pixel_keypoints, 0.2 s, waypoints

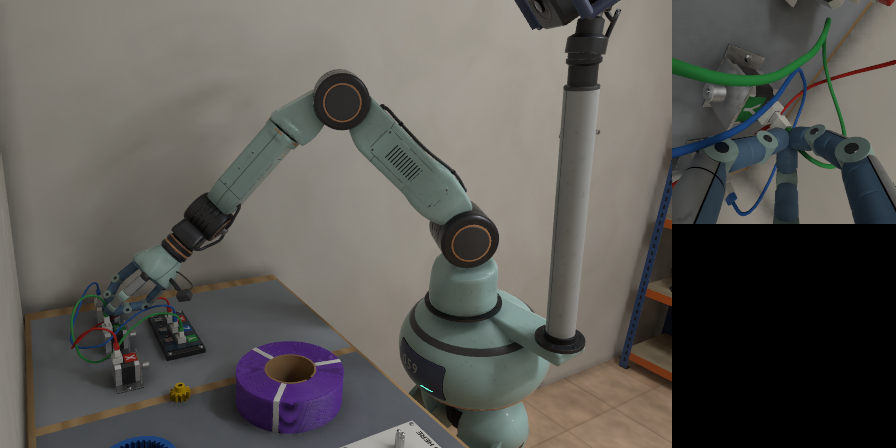R -427 163 976, -69 71 -14, -52 -62 -59, 2, tips 0 -4 144, 7 8 146, -9 8 147. Base. Camera 552, 6 -96 -29

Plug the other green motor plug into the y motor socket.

R325567502284637501277631505t500501499i495493497m508493495 B500500500
